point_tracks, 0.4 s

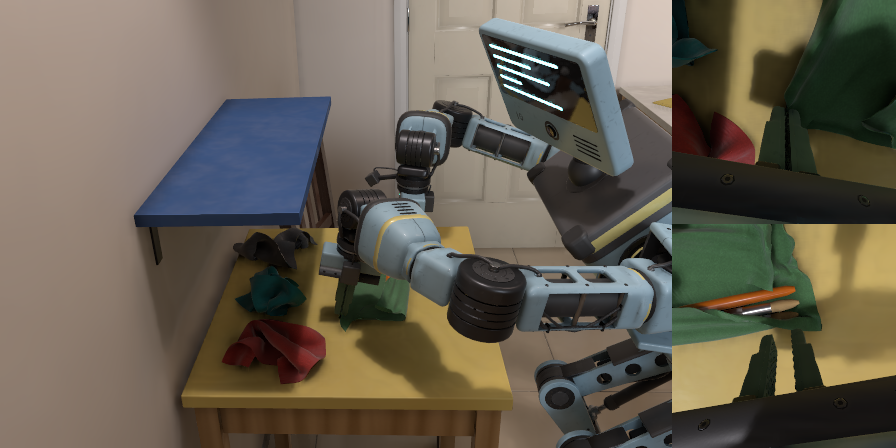R 153 37 1392, -3 90 43, 7 -43 90, 16. L 11 157 1242, -18 88 43, 98 18 3, 2. Base. Camera 715, -5 -90 -44
0: (411.5, 188.3, 1.340)
1: (407.1, 244.4, 1.375)
2: (406.6, 236.8, 1.408)
10: (352.6, 251.2, 1.190)
11: (346.4, 307.1, 1.242)
12: (335.0, 305.0, 1.242)
base: (0.000, 0.000, 0.000)

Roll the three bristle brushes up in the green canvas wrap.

0: (421.4, 198.6, 1.353)
1: (420.4, 253.4, 1.390)
2: (419.7, 246.5, 1.419)
10: (352.6, 251.2, 1.190)
11: (346.6, 307.1, 1.242)
12: (334.8, 305.0, 1.242)
